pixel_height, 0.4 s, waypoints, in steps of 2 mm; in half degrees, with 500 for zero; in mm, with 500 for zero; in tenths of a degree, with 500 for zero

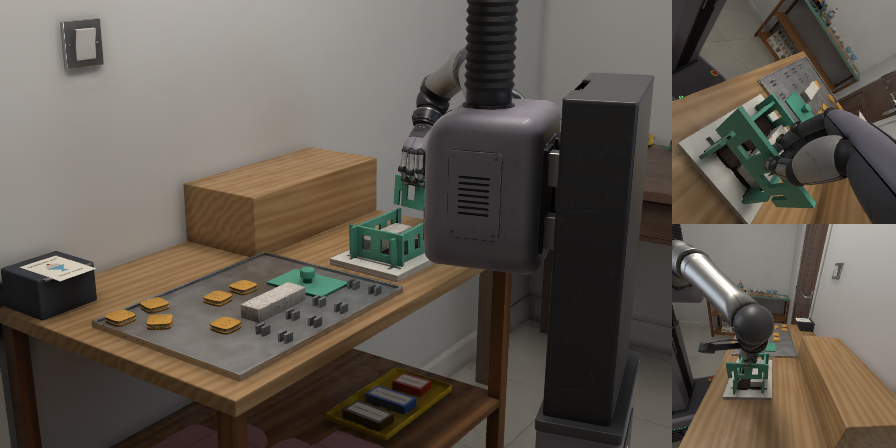R 170 477 1817, 1 100 -3, -52 -2 -85, 0, tips 14 34 104, 18 48 104, 4 46 103, -10 57 102. Base. Camera 1421, 0 30 95, 100 1 0

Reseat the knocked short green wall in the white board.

R426201449504497493499t501524488i499491497m500490494r500500500 B500500500
